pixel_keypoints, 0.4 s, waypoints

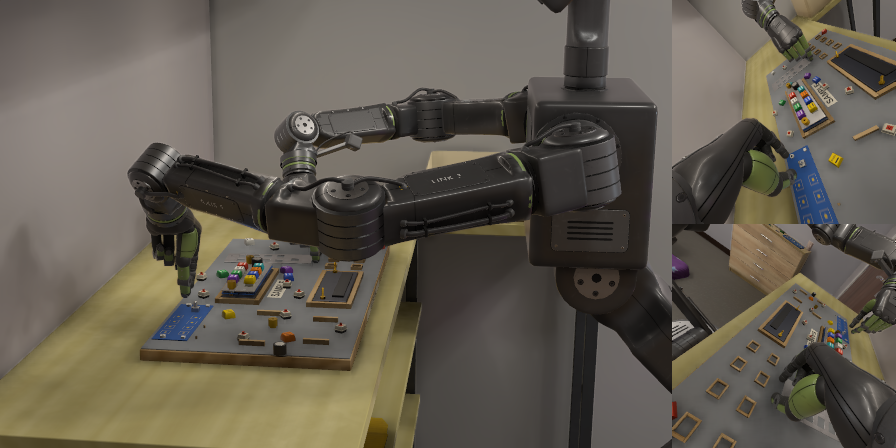R -35 49 1955, 15 96 24, -7 26 -96, 9, tips 16 30 124, 15 63 125, 7 44 74, -10 40 66, -22 40 60. L -223 90 1683, 1 96 26, -4 26 -96, 9, tips 15 -30 125, 15 -63 125, 6 -44 75, -10 -40 66, -21 -39 60. Base. Camera 581, 0 -97 -26

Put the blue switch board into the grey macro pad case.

R419442503432536504428545502t497500501i500500500m500500500r500500500l500500500 L348474502349594500354583503t499499500i499499500m500500500r500500500l500500500 B500500500
